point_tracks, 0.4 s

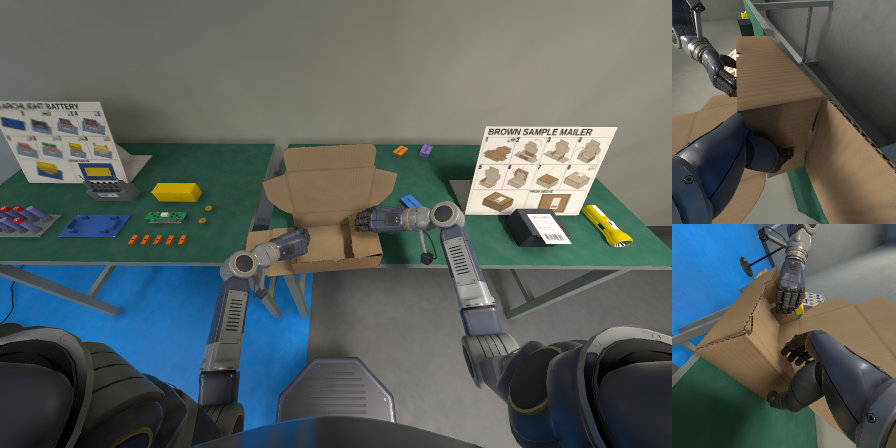R 111 14 713, -22 13 97, -97 -10 -21, 60, tips 15 10 124, 22 88 125, 4 84 125, -12 84 122, -27 86 110. L -124 47 730, -5 -31 95, -100 5 -4, 0, tips 16 -41 123, 21 -53 126, 3 -51 125, -12 -51 121, -27 -48 108. Base. Head 0 53. Camera 647, 0 -61 -80
0: (386.5, 222.7, 0.597)
1: (381.5, 228.6, 0.721)
2: (357.8, 226.3, 0.704)
3: (0.015, 0.010, 0.124)
4: (0.022, 0.088, 0.125)
5: (0.004, 0.084, 0.125)
6: (-0.012, 0.084, 0.122)
7: (-0.027, 0.086, 0.110)
10: (292.0, 253.5, 0.616)
11: (293.8, 237.5, 0.730)
12: (299.9, 237.1, 0.731)
13: (0.016, -0.041, 0.123)
14: (0.021, -0.053, 0.126)
15: (0.003, -0.051, 0.125)
16: (-0.012, -0.051, 0.121)
17: (-0.027, -0.048, 0.108)
base: (0.000, 0.000, 0.000)
head: (-0.002, 0.918)

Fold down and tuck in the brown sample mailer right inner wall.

0: (379.6, 223.5, 0.613)
1: (377.0, 227.6, 0.736)
2: (357.6, 227.8, 0.727)
3: (0.015, 0.021, 0.124)
4: (0.021, 0.081, 0.125)
5: (0.004, 0.079, 0.125)
6: (-0.012, 0.077, 0.122)
7: (-0.027, 0.080, 0.109)
10: (292.1, 254.7, 0.622)
11: (293.9, 238.8, 0.736)
12: (300.0, 238.5, 0.736)
13: (0.024, -0.076, 0.103)
14: (0.019, -0.030, 0.115)
15: (0.004, -0.043, 0.120)
16: (-0.012, -0.047, 0.119)
head: (-0.004, 0.918)
